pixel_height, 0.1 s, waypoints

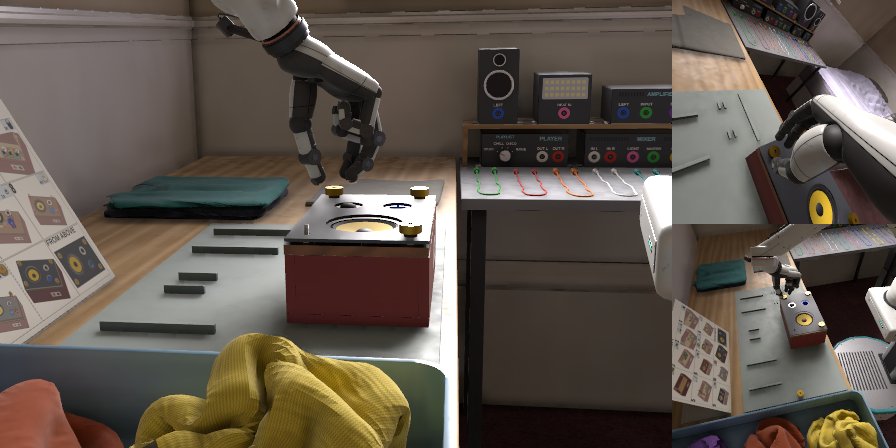R -7 190 1161, 0 100 0, 87 0 50, 31, tips 20 41 176, 34 95 178, 9 91 177, -14 59 84, -31 56 75. Base. Camera 347, 0 23 97, 100 2 0

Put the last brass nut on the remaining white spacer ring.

R333168157500500500501t500499500i499498500m500502500r500498509l501499505 B500501500
